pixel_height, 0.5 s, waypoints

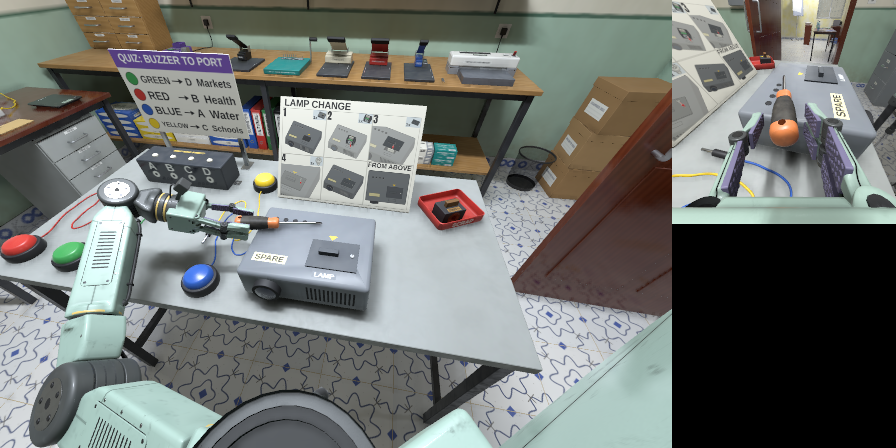R -218 430 439, 95 31 5, 5 0 -100, 52. Base. Head -27 45. Camera 542, 0 71 71, 100 0 0

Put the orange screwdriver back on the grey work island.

R248218122496500576500
